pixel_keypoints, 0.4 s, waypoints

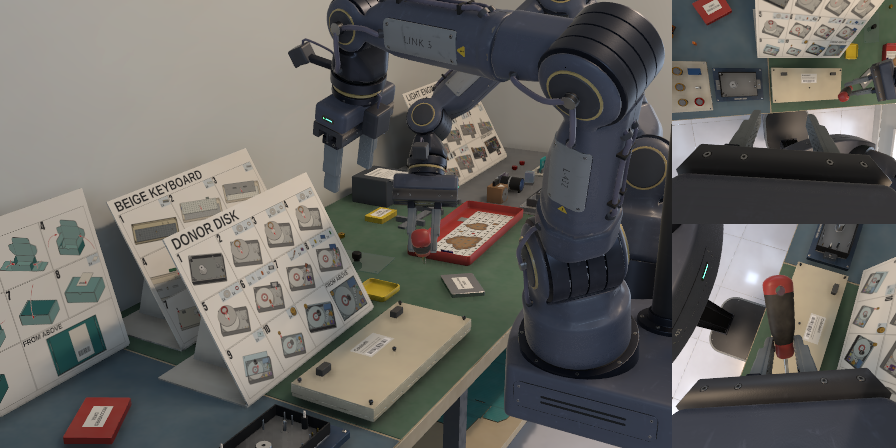R 149 36 1508, -7 98 -20, -99 -4 15, 26. L 17 -72 1176, -7 76 64, 62 -47 63, 62. Base. Camera 754, -2 -94 -34

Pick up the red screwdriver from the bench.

R587420456568516444558514446 L509368590542417587518480604 B500500500
